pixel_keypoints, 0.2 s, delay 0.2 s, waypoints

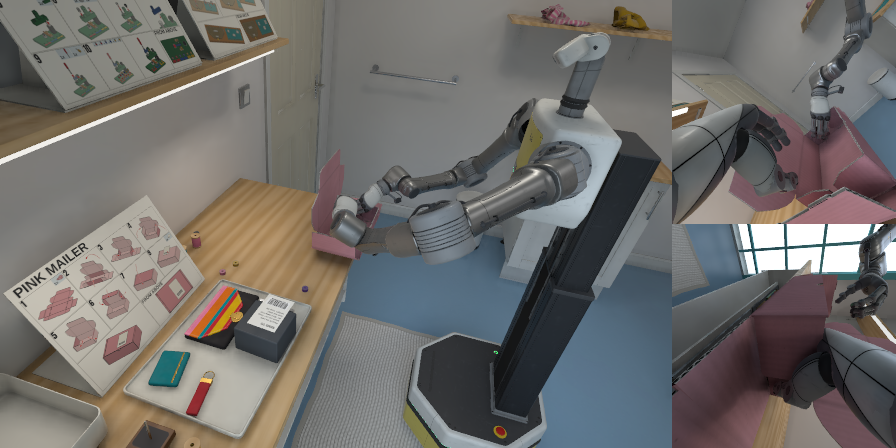R 50 -48 1579, -82 33 48, -29 47 -83, 0, tips 17 41 133, 26 54 135, 7 55 134, -12 56 131. L 17 -15 1290, -25 32 91, -23 90 -38, 42, tips 14 -22 134, 25 -80 135, 6 -80 135, -11 -81 132. Base. Camera 851, 7 -83 -55

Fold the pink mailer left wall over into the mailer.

R538465502512480502511483502t499526488i495483491m499494496r500498499 L504504442492537448503507450t500500500m500500500r500500499 B499500500
